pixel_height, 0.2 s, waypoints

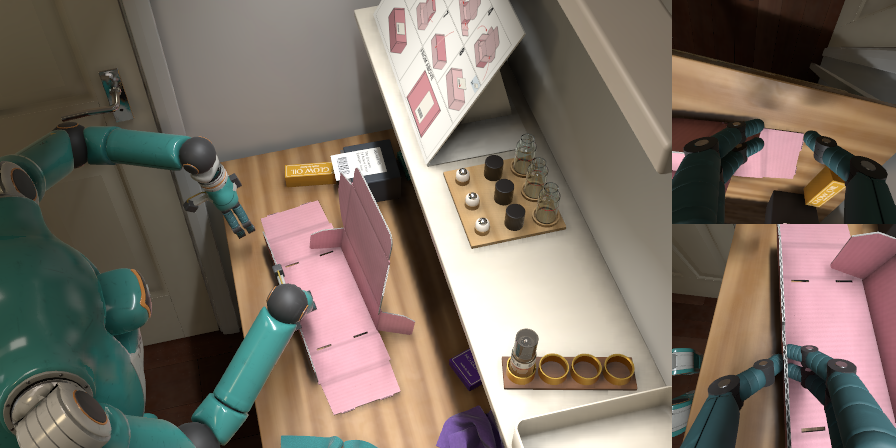R -184 1549 1001, -6 86 51, 94 -12 32, 0, tips 0 -7 144, 12 7 146, -12 6 145. L -299 1523 1219, 22 97 8, -38 0 93, 43, tips 0 30 145, 12 -29 147, -12 -30 147. Base. Camera 1595, -5 79 62, 100 6 0

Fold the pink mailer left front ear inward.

R292313031498500501500t500523487i500481491m500483492 L240218071500500500499t500500500i500500500m500501499 B500500500
